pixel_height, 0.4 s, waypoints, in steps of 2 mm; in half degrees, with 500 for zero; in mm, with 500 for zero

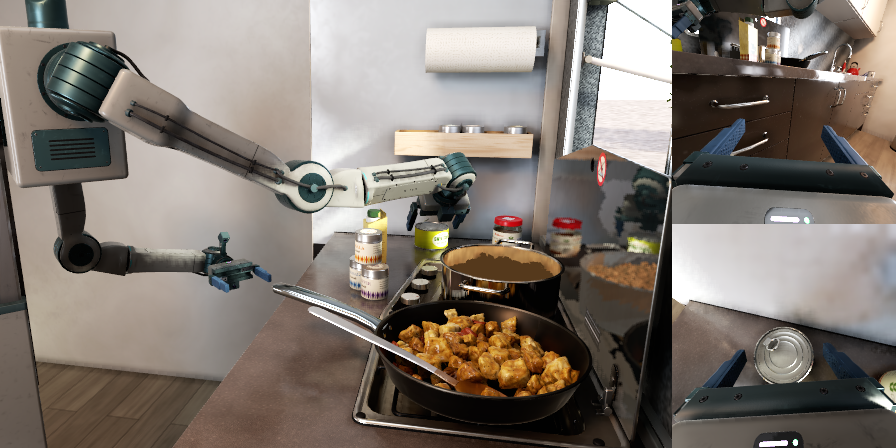R 243 359 1356, -10 74 66, 99 0 15, 110. L -230 511 1350, 59 0 -81, -81 0 -59, 110. Camera 1336, 0 26 97, 100 0 0

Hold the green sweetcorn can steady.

R431228482500500500500 L246281413500500499500
